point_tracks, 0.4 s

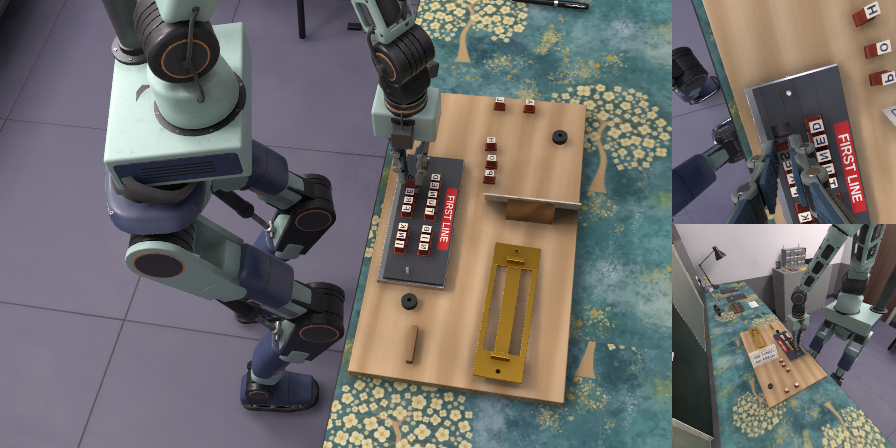R 123 -86 1461, 11 53 84, 97 12 -20, 13. Camera 1270, -11 -53 -84
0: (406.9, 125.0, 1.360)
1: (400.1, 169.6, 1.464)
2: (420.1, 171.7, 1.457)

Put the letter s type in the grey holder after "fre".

0: (406.7, 126.6, 1.363)
1: (401.2, 171.1, 1.466)
2: (418.9, 172.8, 1.460)
